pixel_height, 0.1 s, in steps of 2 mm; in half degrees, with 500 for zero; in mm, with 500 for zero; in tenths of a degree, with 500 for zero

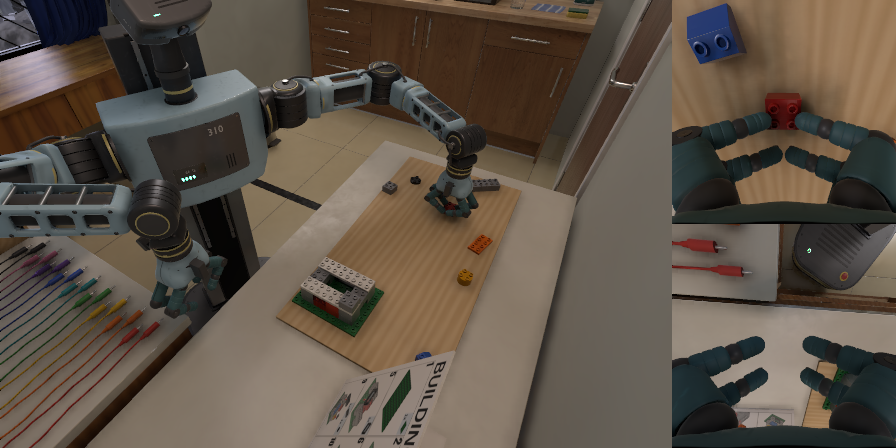R -269 575 403, 0 100 0, 46 0 89, 32, tips 19 -24 109, 19 24 109, -19 24 109, -19 -24 109. L 287 673 734, 0 100 0, 79 0 -62, 20, tips 19 17 109, 19 -19 109, -19 -9 106, -19 9 106. Base. Camera 1451, -1 69 72, 100 2 0

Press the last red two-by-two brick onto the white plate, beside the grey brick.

R197296438500500500501t500500500i500500500m500500500r500500500 L446211392500500500485t500492495i500513493m500505496r500496497 B500500500
